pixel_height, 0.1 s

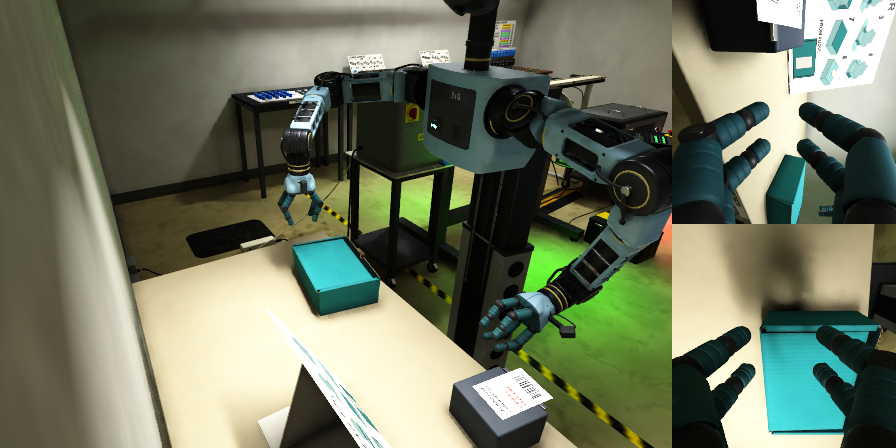R -104 529 1080, 0 100 0, 94 1 34, 52, tips 19 -34 131, 19 34 131, -19 34 131, -19 -34 131. L 319 598 664, -88 32 -34, -31 -95 -11, 23, tips 18 20 131, 19 -20 131, -19 -20 131, -19 20 131. Base. Camera 689, 0 46 89, 100 1 0

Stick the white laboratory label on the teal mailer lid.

R300215160500500500501t500500500i500500500m500500500r500500500 L533347090499497500501i500500500m500500500r500501500 B500500500
